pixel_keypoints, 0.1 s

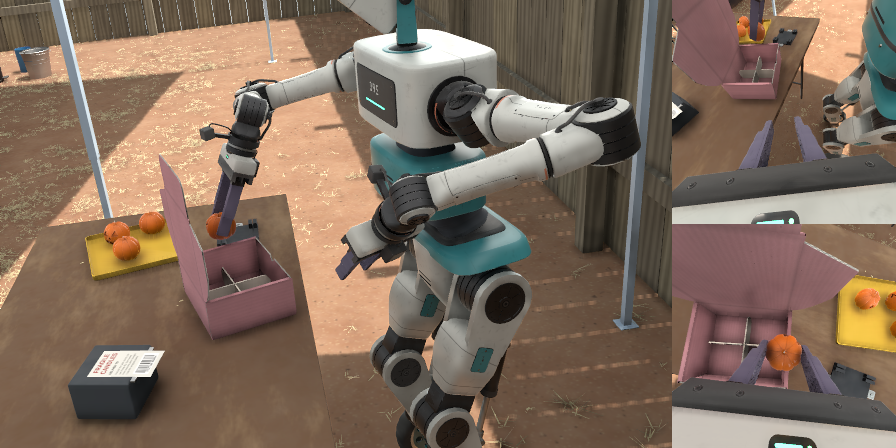R -253 0 1675, -30 91 27, -35 -37 86, 60. L 32 77 1380, -33 44 84, 82 -32 48, 39. Base. Camera 1633, -9 -90 -42

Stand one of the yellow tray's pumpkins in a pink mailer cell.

R410434477400523478392504476 L541520500 B500500500
